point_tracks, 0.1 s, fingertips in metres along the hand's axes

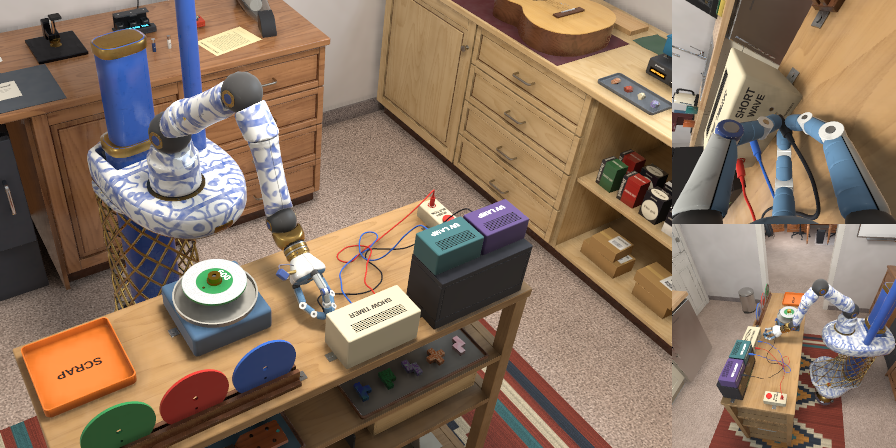R -23 210 1829, 44 87 -23, -31 39 87, 6, tips 0 -12 144, 8 5 145, -10 6 145. Base. Camera 1385, 5 -76 -64
0: (303.6, 266.8, 1.856)
1: (327.1, 309.7, 1.818)
2: (323.8, 312.9, 1.841)
3 thumb: (0.000, -0.012, 0.144)
4 index: (0.008, 0.005, 0.145)
5 middle: (-0.010, 0.006, 0.145)
base: (0.000, 0.000, 0.000)

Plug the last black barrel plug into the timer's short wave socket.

0: (304.3, 266.9, 1.856)
1: (329.4, 308.3, 1.806)
2: (322.8, 314.6, 1.851)
3 thumb: (0.000, 0.008, 0.132)
4 index: (-0.031, -0.011, 0.107)
5 middle: (0.029, -0.012, 0.107)
